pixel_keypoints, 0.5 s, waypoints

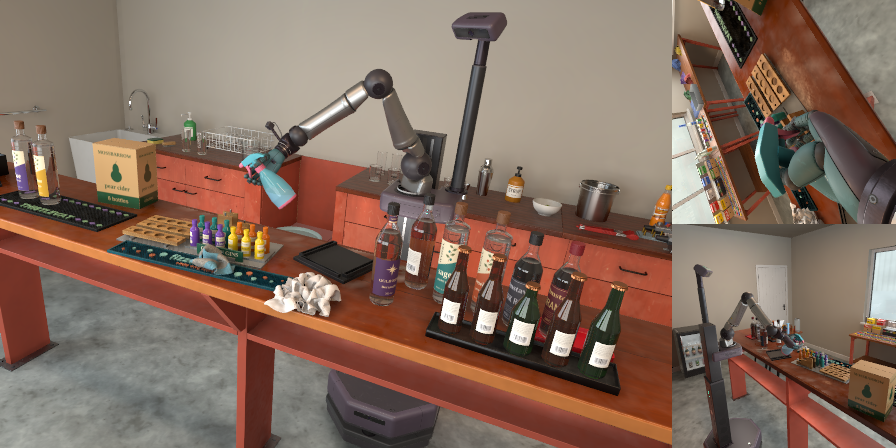R -291 -183 1637, -37 40 -84, -57 62 54, 44, tips 15 18 124, 21 77 125, 4 77 125, -13 72 122, -27 75 109. Base. Camera 674, 9 -93 -35

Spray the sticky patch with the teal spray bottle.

R433405500419414503413426497t502505499i499496499m500497499l500500500 B500500500
